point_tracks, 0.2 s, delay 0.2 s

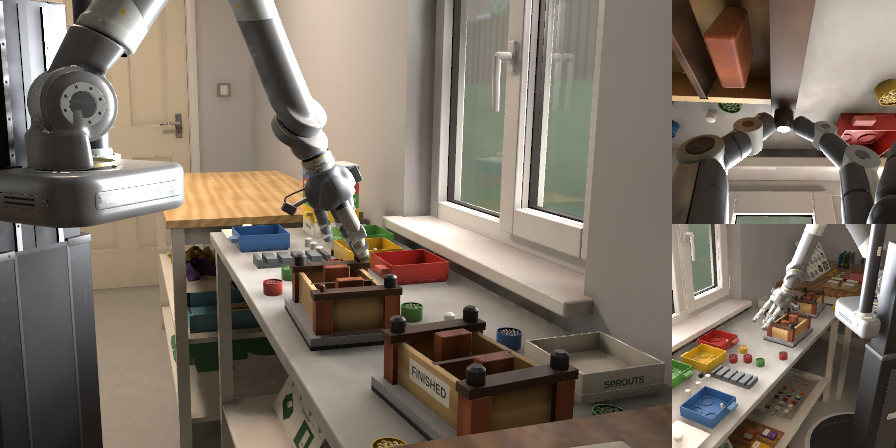R 43 47 1344, 41 87 29, -25 -20 95, 17, tips 0 -22 176, 30 123 158, 0 19 176, -30 127 155. Base. Camera 1176, 0 -98 -18
0: (332.0, 193.6, 1.310)
1: (359.5, 248.8, 1.327)
2: (354.2, 244.5, 1.362)
3: (0.000, -0.022, 0.176)
4: (0.030, 0.123, 0.158)
5: (0.000, 0.019, 0.176)
6: (-0.030, 0.127, 0.155)
base: (0.000, 0.000, 0.000)

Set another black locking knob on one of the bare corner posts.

0: (332.1, 196.2, 1.310)
1: (358.5, 250.4, 1.335)
2: (355.4, 247.8, 1.355)
3: (0.000, -0.014, 0.174)
4: (0.030, 0.126, 0.155)
5: (0.000, 0.008, 0.173)
6: (-0.030, 0.129, 0.153)
